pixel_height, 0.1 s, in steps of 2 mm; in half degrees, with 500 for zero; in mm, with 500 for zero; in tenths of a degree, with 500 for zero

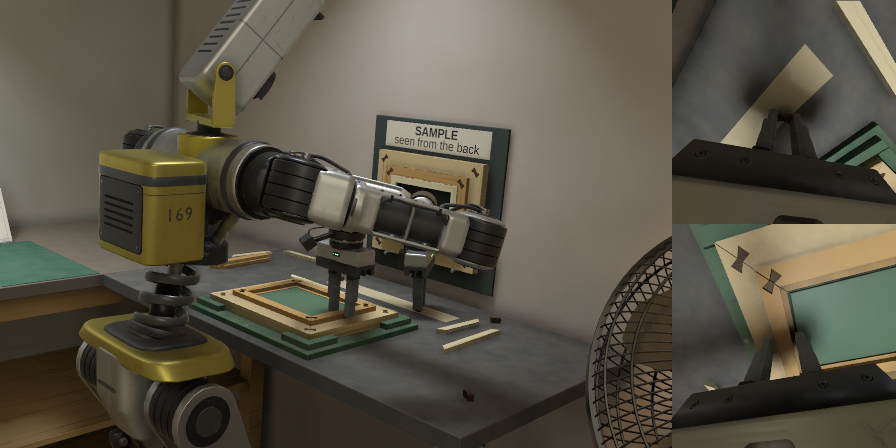R 40 426 1408, 0 100 0, -70 0 71, 32. L 210 458 1586, 6 100 3, -28 5 -96, 19. Base. Camera 1339, 1 19 98, 100 -7 0

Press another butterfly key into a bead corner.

R343298465500501500510 L417291452500502500481
